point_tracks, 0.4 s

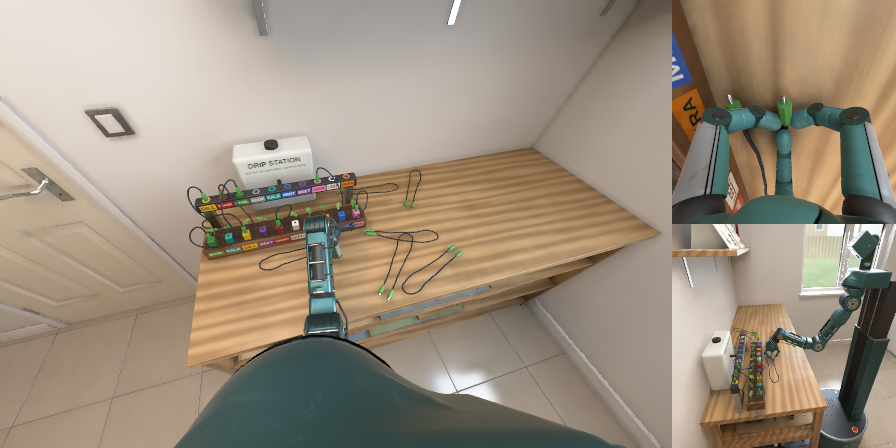R -32 104 838, 0 64 77, -25 75 -62, 10, tips 0 -12 135, 14 8 135, -11 6 131. Base. Camera 709, 0 -64 -77
0: (325.3, 231.2, 0.745)
1: (327.5, 247.4, 0.847)
2: (325.3, 254.2, 0.828)
3: (0.000, -0.012, 0.135)
4: (0.014, 0.008, 0.135)
5: (-0.011, 0.006, 0.131)
base: (0.000, 0.000, 0.000)

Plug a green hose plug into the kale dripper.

0: (325.4, 228.8, 0.736)
1: (327.4, 246.7, 0.834)
2: (325.9, 251.1, 0.822)
3: (0.000, -0.001, 0.127)
4: (-0.001, -0.001, 0.123)
5: (-0.003, 0.001, 0.128)
